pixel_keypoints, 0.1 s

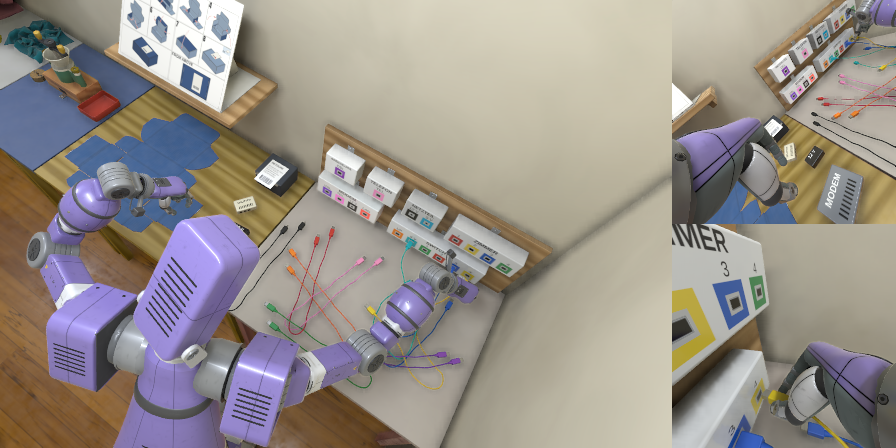R 422 197 1281, 24 -1 97, 81 56 -19, 5, tips 18 32 124, 16 58 126, 7 46 62, -10 44 55. L -449 -47 1124, -9 50 86, -77 51 -38, 15, tips 15 -25 124, 15 -68 125, 6 -43 75, -10 -40 67. Base. Camera 1251, 10 -50 -86

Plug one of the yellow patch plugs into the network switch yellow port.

R630597500624585499629590501t500513496i502487495m500500500r500500500 L333438500338480499351469501t500501500i501500500m500500500r500500500 B500500500
